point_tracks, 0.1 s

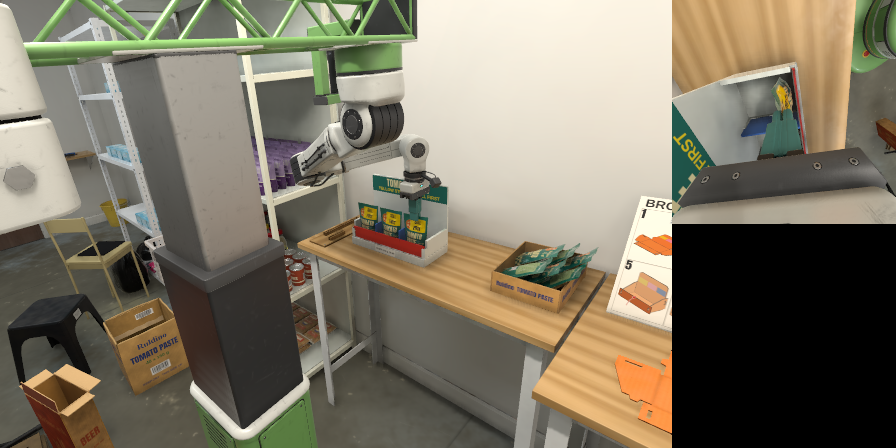R 259 -25 1250, 9 92 38, -71 33 -62, 2. Base. Camera 631, -9 -92 -38
0: (413.7, 179.9, 1.205)
1: (416.1, 214.2, 1.257)
2: (412.2, 216.3, 1.243)
base: (0.000, 0.000, 0.000)

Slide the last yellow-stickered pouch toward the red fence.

0: (413.8, 180.1, 1.205)
1: (417.5, 213.7, 1.262)
2: (410.7, 217.3, 1.239)
